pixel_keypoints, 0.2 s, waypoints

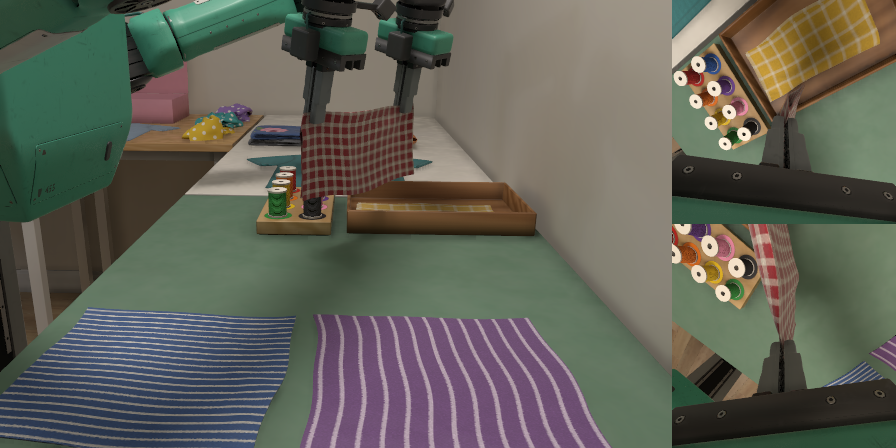R -30 -152 857, -15 88 45, 71 41 -58, 3. L 107 -191 997, -11 86 49, 71 42 -57, 3. Base. Camera 321, 1 -96 -29

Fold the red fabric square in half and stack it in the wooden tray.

R500203525481328530493337526 L593205513585322512572314514 B500499500
